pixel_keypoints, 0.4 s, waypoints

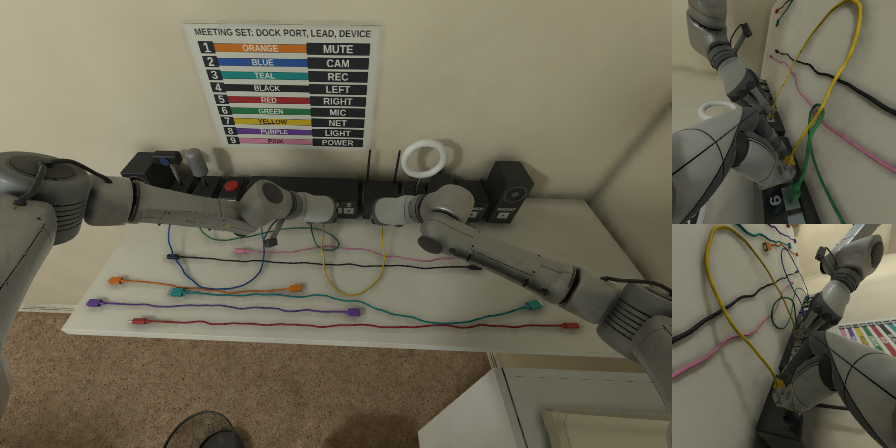R 127 -13 819, 0 5 100, -100 -6 0, 2, tips 16 38 134, 17 64 136, 7 48 68, -11 47 60. L -33 -19 823, 6 4 100, -100 -1 6, 3, tips 16 -38 135, 17 -64 136, 7 -49 68, -11 -47 60. Base. Head 0 47. Camera 634, 0 -68 -73

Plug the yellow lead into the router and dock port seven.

R553484505547490504542489504t505520492i504479492m500500500r500500500 L482481506485486505490486505t504479492i504521492m500500500r500500500 B500500500 E500500
